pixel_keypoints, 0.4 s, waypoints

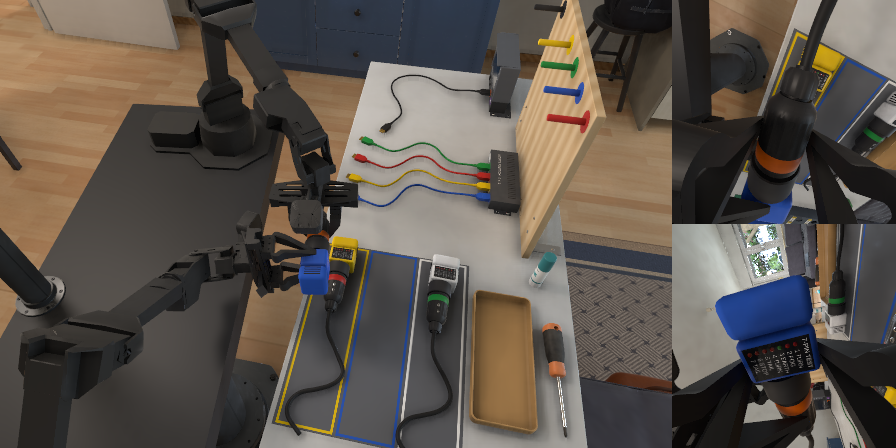R -44 65 836, 100 -5 -4, 6 66 75, 52. L -32 17 871, 5 73 68, 100 1 -9, 39. Camera 847, 0 -63 -78

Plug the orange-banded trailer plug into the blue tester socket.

R409557498473534504477568491 L474437499493512501467515496
